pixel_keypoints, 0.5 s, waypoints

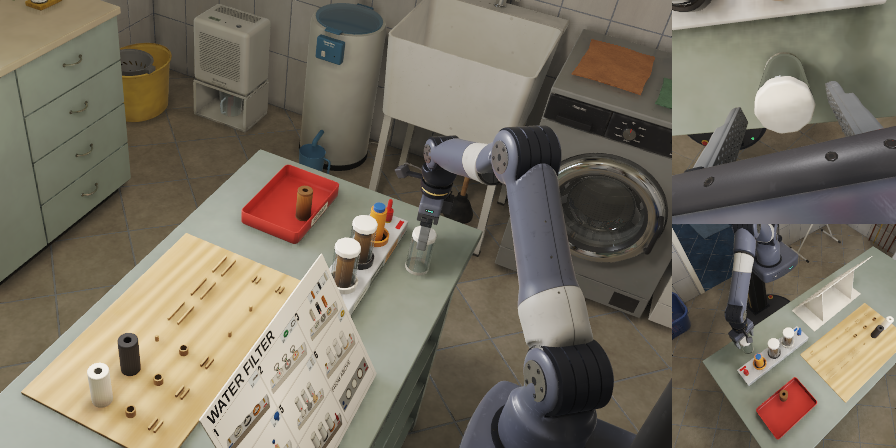R 204 21 1719, -10 77 64, 25 -60 76, 80. Base. Camera 1198, 10 -76 -64

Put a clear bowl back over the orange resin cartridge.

R595462509582543509589504508
